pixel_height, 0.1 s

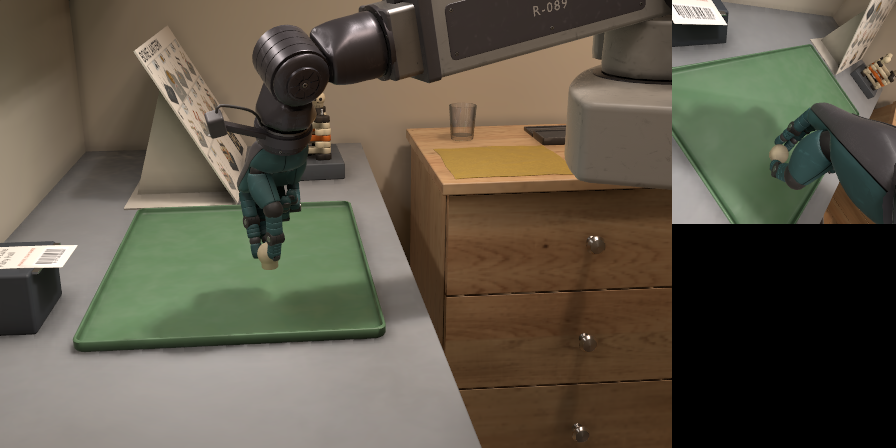R -88 350 973, 10 97 -23, -39 25 89, 20, tips 14 28 122, 24 63 123, 6 64 123, -8 28 64, -17 31 56. Base. Camera 431, -1 31 95, 100 2 0

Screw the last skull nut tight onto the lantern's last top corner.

R242225090501466502485t501510497i499495499m500497499r500500499l500500501 B500500500
